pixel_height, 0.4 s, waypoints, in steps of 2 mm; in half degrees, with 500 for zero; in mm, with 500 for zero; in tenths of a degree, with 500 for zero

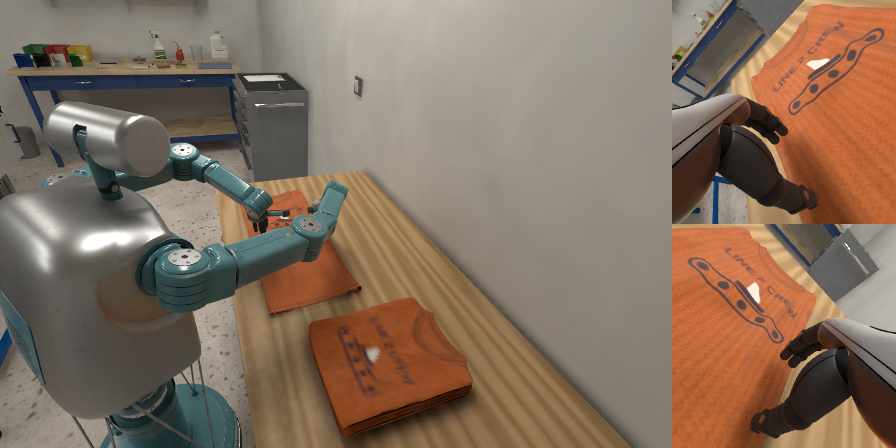R -22 713 1028, 0 100 1, -35 -1 94, 72, tips 15 3 125, 21 90 125, 4 90 126. L -225 713 951, 0 100 0, 36 0 -93, 72, tips 15 -3 125, 21 -91 125, 4 -90 126. Base. Camera 1566, 3 56 83, 100 -6 0

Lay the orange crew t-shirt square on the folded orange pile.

R318232410500499500501t500500500i500500501m500500500 L261241410499499499501t500500500i500500500m500500500 B500500500
